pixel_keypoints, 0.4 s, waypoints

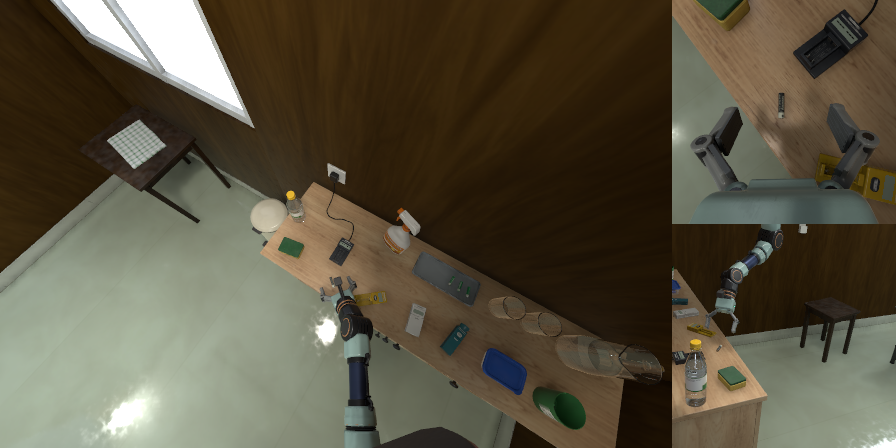R -2 227 845, -26 -29 92, 92 -35 15, 96. Base. Camera 1746, 0 -36 -93

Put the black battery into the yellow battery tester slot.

R509622516485598513513581511 B500500500
